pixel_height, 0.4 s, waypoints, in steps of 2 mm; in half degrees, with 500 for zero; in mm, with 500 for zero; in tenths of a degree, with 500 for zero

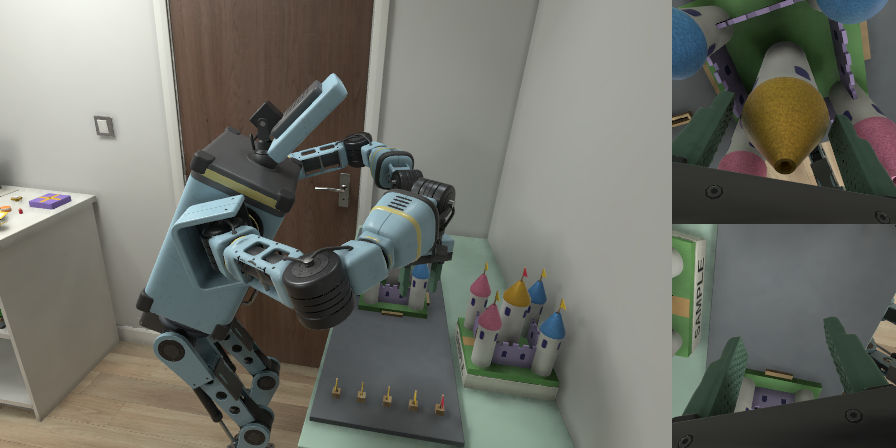R 202 473 763, 0 100 2, -95 1 -31, 60. L 209 540 1076, -1 100 1, -64 0 -77, 74. Base. Camera 1570, 2 40 92, 100 -5 0

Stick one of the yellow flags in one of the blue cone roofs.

R419325524504531501475 L400231541500500500500 B499500500
